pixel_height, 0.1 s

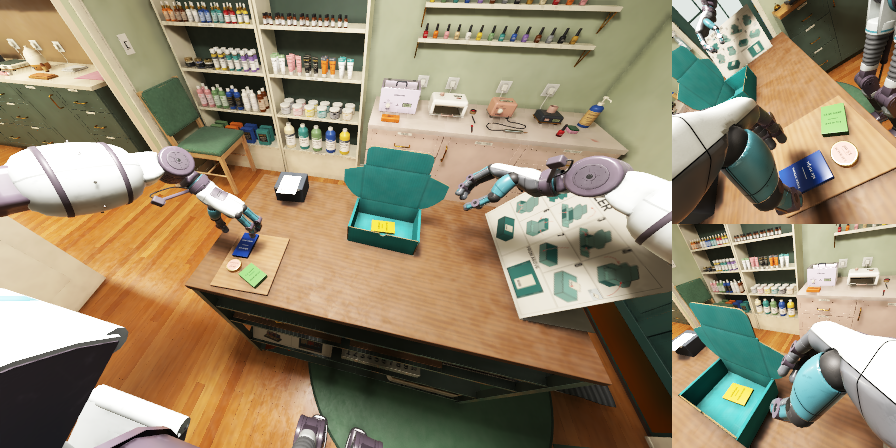R 383 442 490, -62 78 1, 7 3 100, 36, tips 21 30 153, 30 86 154, 6 86 154. L -319 565 472, 0 100 1, -99 0 15, 77, tips 21 -9 153, 30 -107 155, 6 -107 154. Base. Head 14 49. Camera 661, 0 75 66, 100 0 0

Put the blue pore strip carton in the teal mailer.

R466197218500500500501t500500500i500499500m500501500 L239232080t500500500i500500500m500501500 B500500500 E499499
